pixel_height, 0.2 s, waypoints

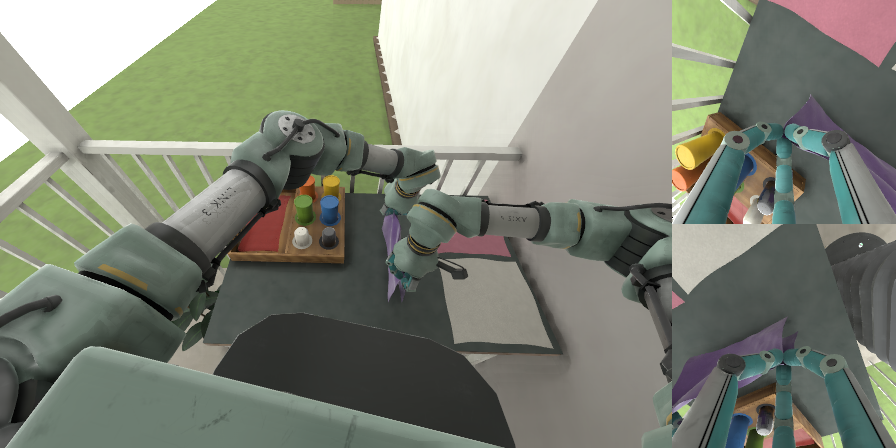R 165 564 279, -2 100 1, -88 -1 -47, 2, tips 0 -9 144, 7 3 143, -9 5 144. L 171 564 499, 1 93 36, 85 18 -49, 3, tips 0 10 145, 9 -5 146, -7 -4 145. Base. Head 12 52. Camera 706, 0 79 62, 100 0 0

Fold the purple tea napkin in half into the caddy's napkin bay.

R402265179502500502498t500508496i490495494m511494494 L392197179501500499497t500490495i485509490m515508491 B500500500 E501500
